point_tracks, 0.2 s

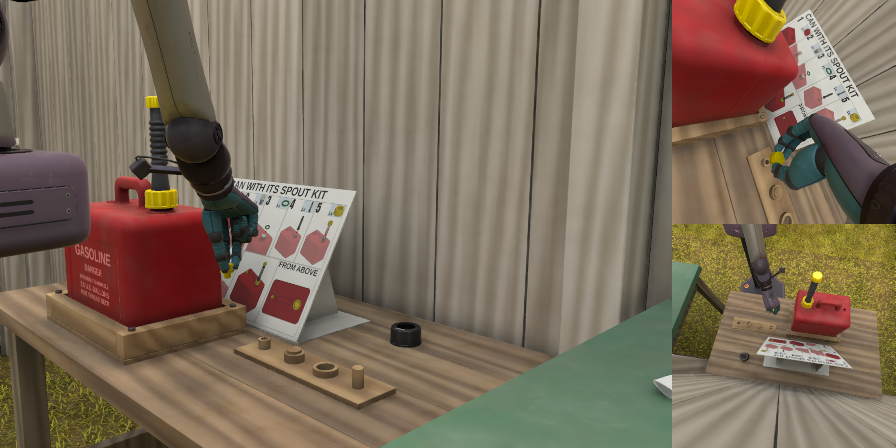R -177 62 1034, 10 98 14, 15 -16 98, 12, tips 16 29 124, 24 58 125, 7 55 126, -10 43 56, -22 42 51. Base. Camera 390, 0 -99 -16
0: (217.8, 188.3, 1.016)
1: (224.1, 262.9, 1.018)
2: (230.4, 258.7, 1.049)
3: (0.016, 0.029, 0.124)
4: (0.024, 0.058, 0.125)
5: (0.007, 0.055, 0.126)
6: (-0.010, 0.043, 0.056)
7: (-0.022, 0.042, 0.051)
base: (0.000, 0.000, 0.000)

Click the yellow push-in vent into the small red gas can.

0: (186.4, 154.7, 1.001)
1: (194.0, 230.0, 1.007)
2: (198.5, 228.0, 1.027)
3: (0.017, 0.050, 0.118)
4: (0.022, 0.048, 0.121)
5: (0.006, 0.045, 0.121)
7: (-0.021, 0.042, 0.051)
